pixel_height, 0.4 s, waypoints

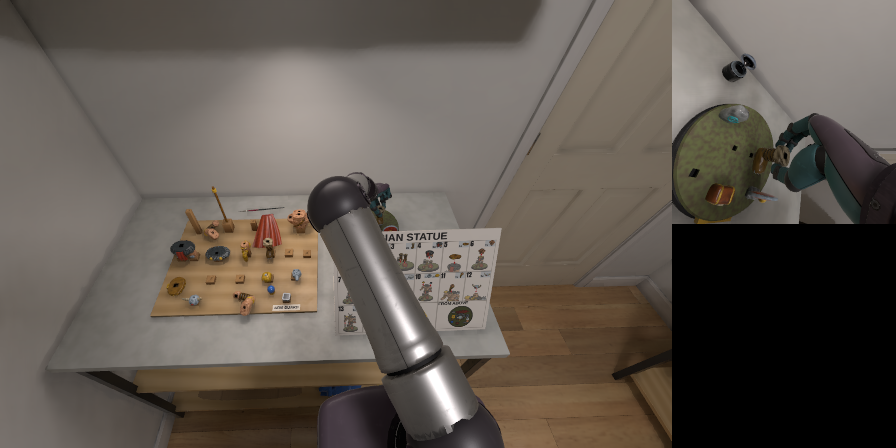R 153 734 715, 43 90 -8, 19 0 98, 22, tips 16 28 124, 24 64 125, 6 65 125, -10 43 56, -22 42 51. Base. Camera 828, 0 75 66, 100 0 0

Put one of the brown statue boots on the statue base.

R379210088499497506485t501522493i498487495m500491497r500499500l501499500 B500500500
